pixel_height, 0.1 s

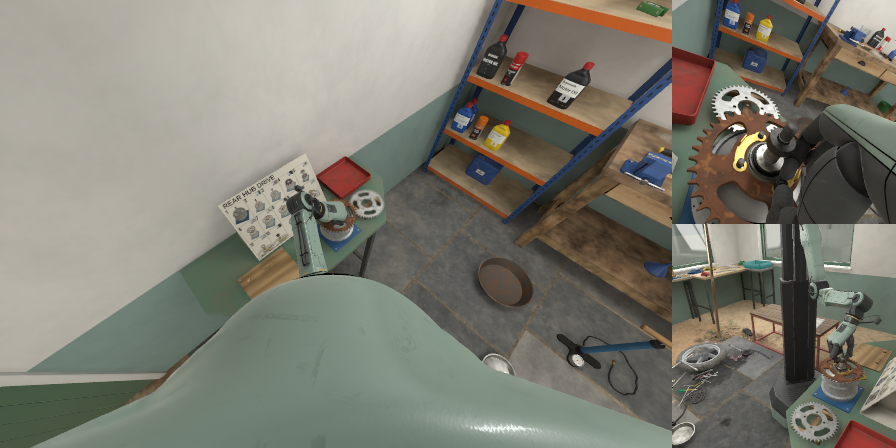R -13 830 538, -4 99 13, 95 0 30, 1, tips 23 41 129, 25 68 131, 8 54 77, -13 51 69. Base. Head -3 58. Camera 973, 0 85 53, 100 0 0

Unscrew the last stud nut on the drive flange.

R332219146500517500501t500499500i499500500m500500501r500500500 B500500500
